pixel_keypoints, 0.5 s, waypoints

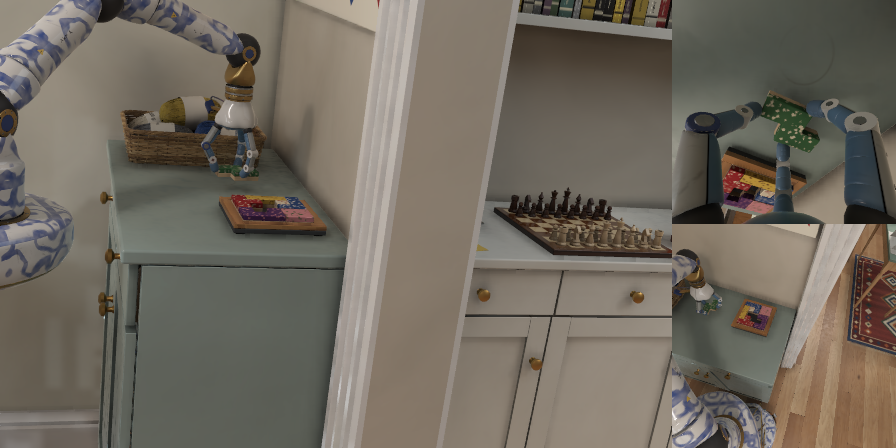R -226 -124 1998, -12 95 29, 95 2 32, 59, tips 0 -37 146, 33 18 146, -34 18 146. Base. Camera 541, 12 -95 -29

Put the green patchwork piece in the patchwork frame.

R413329462396414456420411468t500503499i493497498m507497498 B500500500
